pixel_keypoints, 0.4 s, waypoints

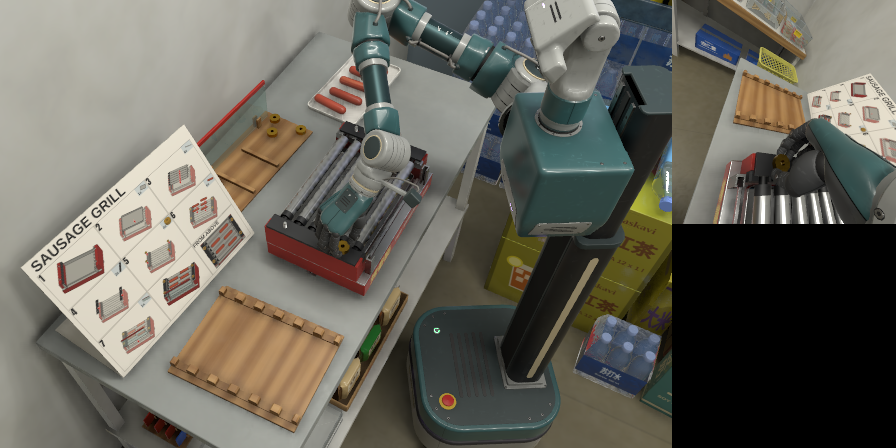R 15 45 1311, -2 61 79, -79 48 -39, 19, tips 16 30 124, 21 64 125, 4 64 125, -13 60 122, -28 62 109. Base. Camera 1196, 1 -61 -79

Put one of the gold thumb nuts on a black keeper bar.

R507478501512536495500532508t500517495i500491497m500493497r500500500 B500500500
